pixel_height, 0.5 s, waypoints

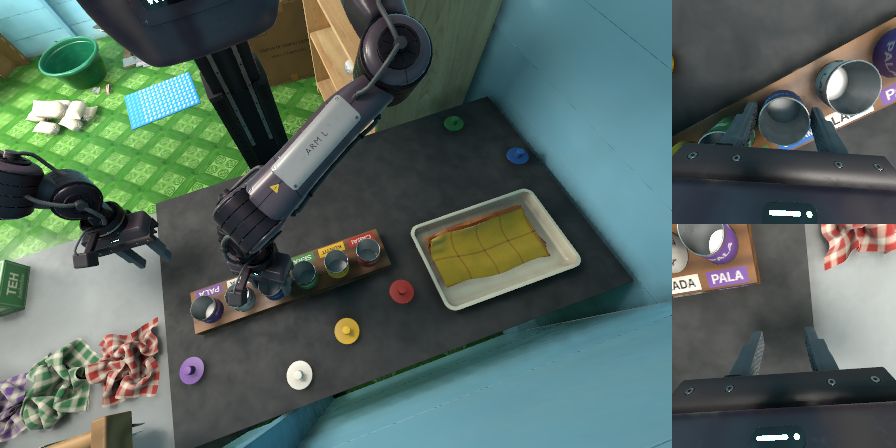R -443 583 203, 6 98 -19, -97 1 -26, 47. L -191 631 150, -5 98 -19, -97 0 24, 60. Base. Camera 693, -7 91 42, 100 8 0

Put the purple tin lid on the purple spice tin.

R152258110 L265280105 B500500500
